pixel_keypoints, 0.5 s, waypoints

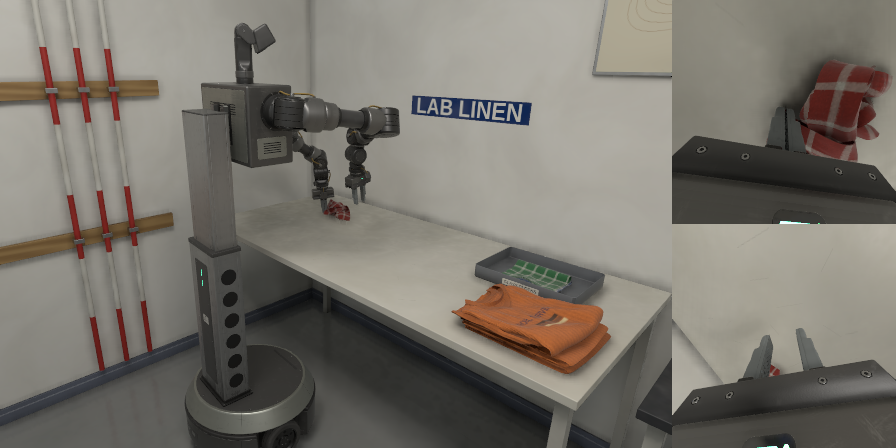R 103 -106 2033, 10 89 45, -74 37 -56, 34. L -60 -71 2446, 8 94 34, 98 -14 15, 1. Base. Camera 736, 1 -95 -32

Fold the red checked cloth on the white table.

R520425500 L486445500489478499487478500 B500500500
